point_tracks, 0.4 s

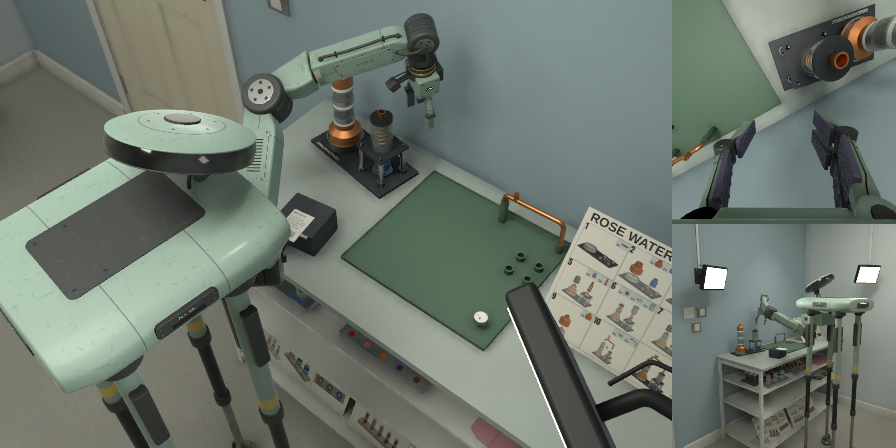R 208 -272 1818, 10 53 84, -34 -77 53, 72. Base. Camera 1442, -7 -66 -75
0: (421.0, 75.2, 1.718)
1: (429.2, 123.4, 1.794)
2: (413.9, 96.9, 1.843)
base: (0.000, 0.000, 0.000)

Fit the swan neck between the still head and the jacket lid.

0: (444.9, 97.3, 1.696)
1: (449.1, 144.9, 1.775)
2: (444.1, 114.2, 1.822)
